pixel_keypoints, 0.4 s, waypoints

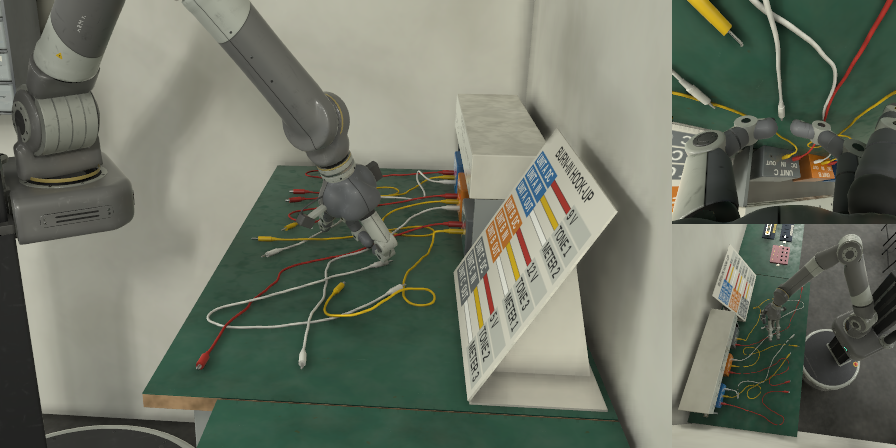R 68 43 1381, 36 73 58, -49 -38 79, 15, tips 0 -20 158, 30 125 157, 0 18 160, -30 125 157. Base. Camera 560, 0 -94 -35

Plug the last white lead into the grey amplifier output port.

R515486505544567506531553508t500500500i500501499m500500500r500500500 B500500500
